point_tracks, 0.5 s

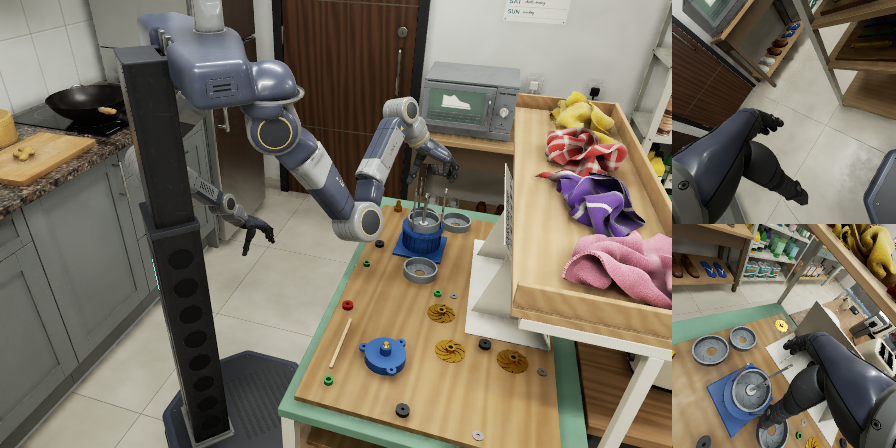R 259 -124 1354, -3 81 58, 98 -9 19, 96, tips 16 -12 123, 24 106 124, 7 106 125, -9 40 66, -21 39 60. L -271 78 1724, -2 85 53, -71 36 -60, 96, tips 15 12 123, 21 -106 124, 4 -106 125, -13 -107 122, -28 -104 102. Base. Camera 1655, 2 -85 -53
0: (436.0, 137.8, 1.284)
1: (409.3, 179.3, 1.343)
2: (449.1, 176.1, 1.365)
3: (0.016, -0.012, 0.123)
4: (0.024, 0.106, 0.124)
5: (0.007, 0.106, 0.125)
6: (-0.009, 0.040, 0.066)
7: (-0.021, 0.039, 0.060)
10: (255.2, 215.9, 1.661)
11: (243.9, 251.8, 1.689)
12: (270.6, 238.9, 1.759)
13: (0.015, 0.012, 0.123)
14: (0.021, -0.106, 0.124)
15: (0.004, -0.106, 0.125)
16: (-0.013, -0.107, 0.122)
17: (-0.028, -0.104, 0.102)
base: (0.000, 0.000, 0.000)

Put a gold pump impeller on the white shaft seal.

0: (435.1, 134.6, 1.256)
1: (408.4, 177.1, 1.315)
2: (448.1, 174.0, 1.336)
3: (0.015, -0.004, 0.124)
4: (0.024, 0.098, 0.125)
5: (0.006, 0.097, 0.125)
7: (-0.021, 0.039, 0.059)
10: (255.2, 215.9, 1.661)
11: (244.0, 251.8, 1.689)
12: (270.6, 238.9, 1.759)
